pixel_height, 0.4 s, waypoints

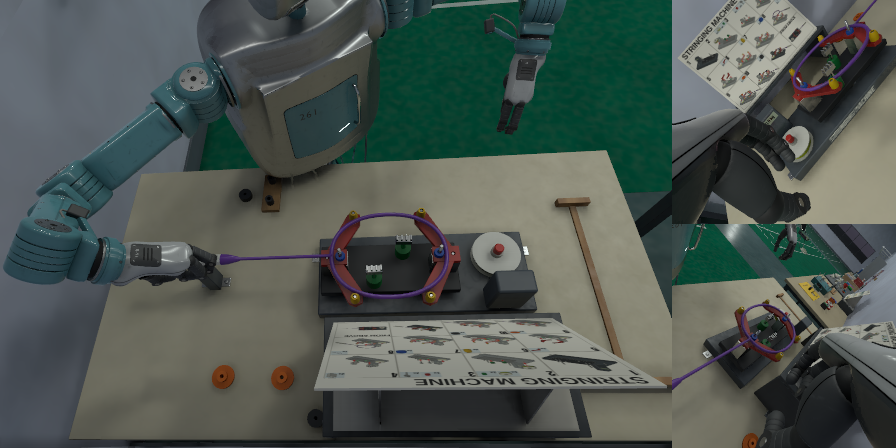R -303 624 244, 0 100 0, 98 0 19, 22, tips 17 21 106, 17 72 108, 6 44 74. L 309 708 624, 0 100 -1, 19 1 98, 37, tips 15 -21 124, 24 -72 125, 6 -73 125. Base. Camera 972, -8 88 47, 100 9 0

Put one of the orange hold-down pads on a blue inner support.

R187276347500501500501t500500500i500500500m500500500 L503117265500500500501t500500500m500500500 B504510527
